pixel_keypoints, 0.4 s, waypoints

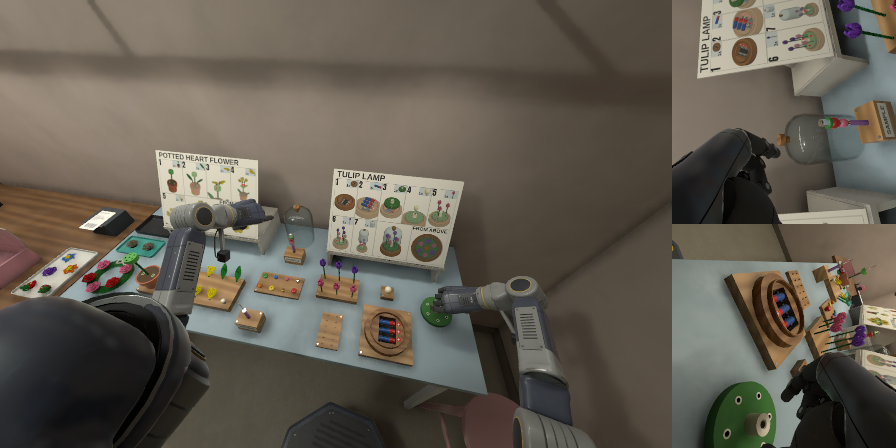R 346 269 728, -4 37 93, -100 5 -6, 30, tips 15 16 125, 15 77 125, 6 44 74, -9 40 66, -21 39 60. L -269 -5 735, -27 14 95, -91 30 -30, 72, tips 15 12 123, 16 -105 124, 6 -44 75, -10 -40 66, -22 -39 60. Base. Camera 1572, 0 -71 -71

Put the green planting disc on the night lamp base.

R619623543606624536595624537t500507500i500492500m500500500r500500499l500500500 L413487500404503502429491498t500500500i500500500m500500500r500500500l501500500 B500500500
